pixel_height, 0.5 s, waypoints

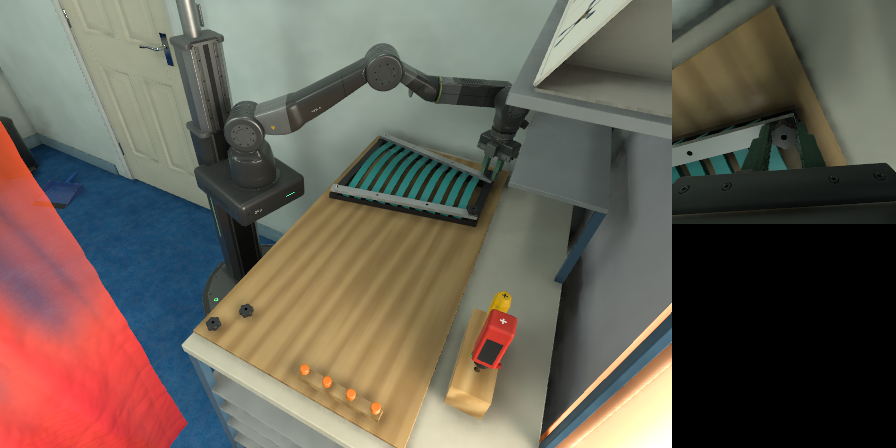R 488 683 1002, 0 100 0, 62 0 -79, 28. Base. Camera 745, 1 67 74, 100 -1 0

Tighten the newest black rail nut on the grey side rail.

R489172062500506500515 B500500500
